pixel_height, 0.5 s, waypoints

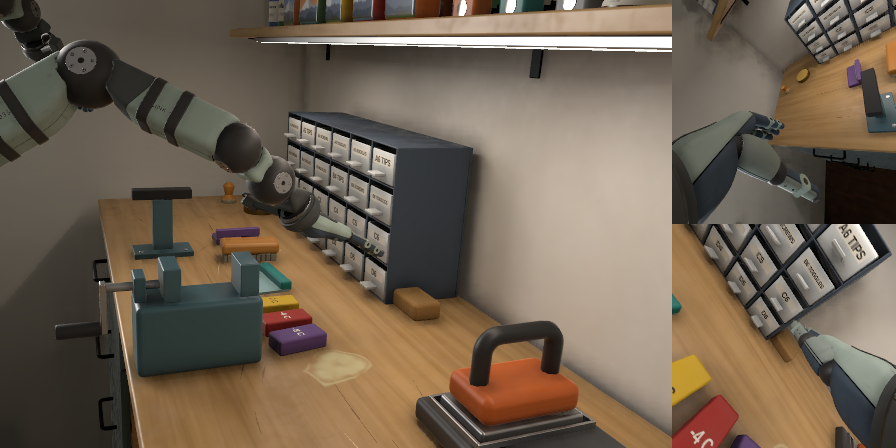R 9 341 979, 11 99 8, 82 -13 55, 24, tips 47 87 62, 23 120 81, 4 127 88, -14 122 82. L -529 136 1308, 0 100 0, -39 0 -92, 81, tips 13 10 103, 18 -89 104, 3 -89 105, -11 -90 102. Camera 431, 1 26 97, 100 -5 0

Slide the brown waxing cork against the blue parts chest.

done
